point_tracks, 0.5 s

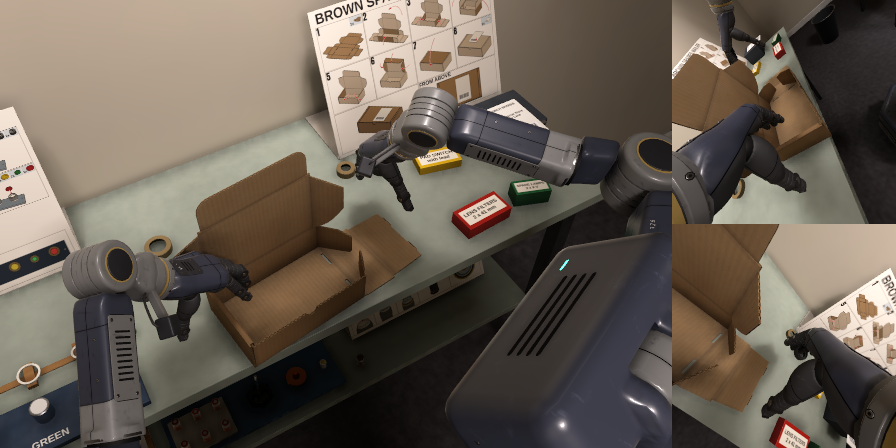R 83 -62 1141, 17 65 74, -62 -51 59, 96, tips 15 -12 123, 21 105 124, 4 105 125, -12 106 121, -28 104 102. L -185 135 1014, 4 62 78, -77 52 -37, 96, tips 15 11 123, 21 -103 125, 4 -105 125, -12 -106 122, -28 -103 103. Base. Camera 1758, -2 -65 -76
0: (374.6, 134.7, 1.052)
1: (406.3, 203.7, 1.107)
2: (361.4, 171.4, 1.175)
3: (0.015, -0.012, 0.123)
4: (0.021, 0.105, 0.124)
5: (0.004, 0.105, 0.125)
6: (-0.012, 0.106, 0.121)
7: (-0.028, 0.104, 0.102)
10: (198.1, 267.0, 0.920)
11: (181.5, 333.6, 0.992)
12: (245.2, 290.5, 1.035)
13: (0.015, 0.011, 0.123)
14: (0.021, -0.103, 0.125)
15: (0.004, -0.105, 0.125)
16: (-0.012, -0.106, 0.122)
17: (-0.028, -0.103, 0.103)
base: (0.000, 0.000, 0.000)

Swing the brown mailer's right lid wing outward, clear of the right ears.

0: (361.7, 156.7, 1.117)
1: (387.3, 218.2, 1.177)
2: (355.7, 192.2, 1.233)
3: (0.015, 0.003, 0.124)
4: (0.021, 0.092, 0.126)
5: (0.004, 0.091, 0.125)
6: (-0.012, 0.092, 0.121)
7: (-0.028, 0.093, 0.108)
10: (239.4, 251.8, 0.965)
11: (218.7, 314.5, 1.030)
12: (261.8, 292.5, 1.068)
13: (0.015, -0.017, 0.124)
14: (0.021, -0.088, 0.125)
15: (0.004, -0.090, 0.125)
16: (-0.012, -0.086, 0.122)
17: (-0.028, -0.089, 0.109)
